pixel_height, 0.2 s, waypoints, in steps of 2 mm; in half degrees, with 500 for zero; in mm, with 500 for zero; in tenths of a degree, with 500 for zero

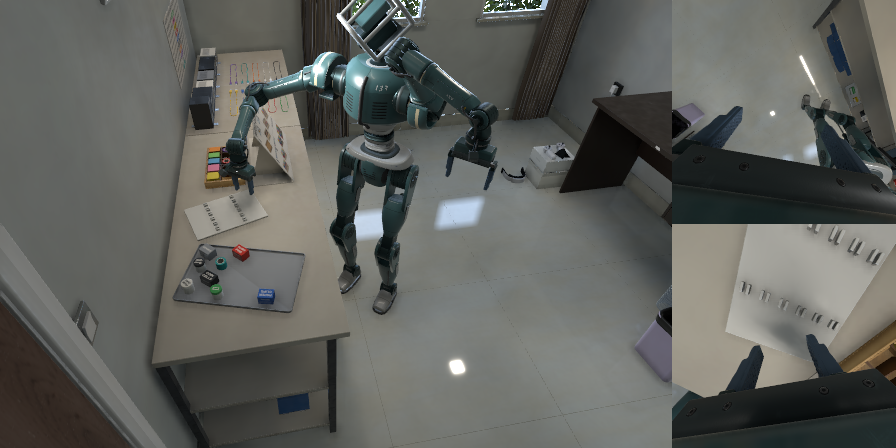R -383 1088 1386, 0 100 0, -90 0 43, 61. L 398 767 1029, 0 100 0, -83 0 56, 110. Base. Camera 1984, 0 68 73, 100 0 0

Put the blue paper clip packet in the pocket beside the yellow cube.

R247197448500490500504 L466178608
